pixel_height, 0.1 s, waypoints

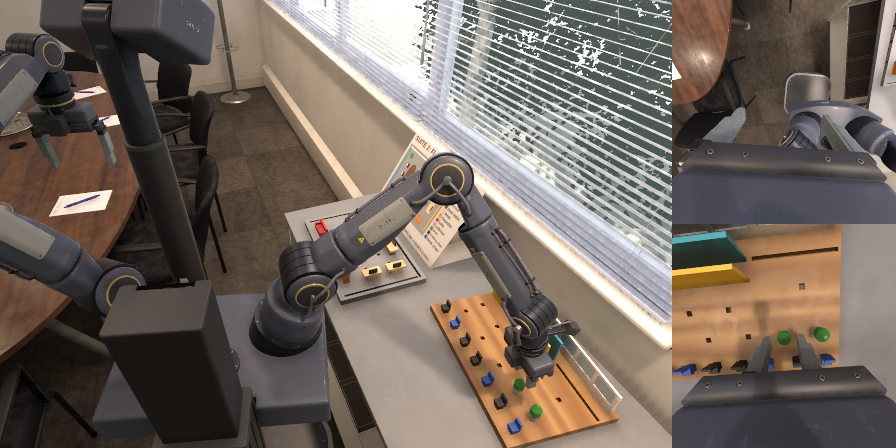R 411 860 538, 20 98 5, 22 0 -98, 36. L -558 444 803, 0 100 0, 100 0 8, 110. Base. Camera 958, -1 62 79, 100 2 0

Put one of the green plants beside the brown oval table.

R521380069500500500500 L082159514 B500499500
